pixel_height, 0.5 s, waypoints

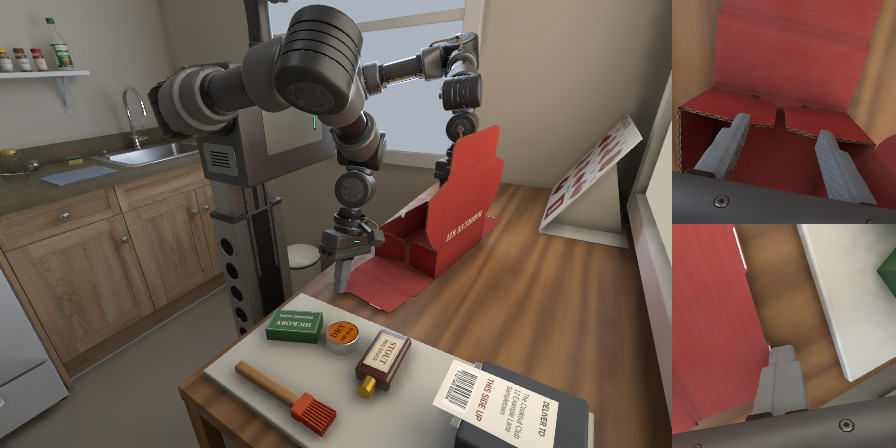R -13 412 587, -20 96 -20, -67 -28 -68, 0. L 305 347 844, 1 100 0, 70 0 -71, 60. Base. Camera 431, -2 42 91, 100 5 0

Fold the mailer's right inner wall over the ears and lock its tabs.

R343267059513500487501 L454208074501500502501 B500500500
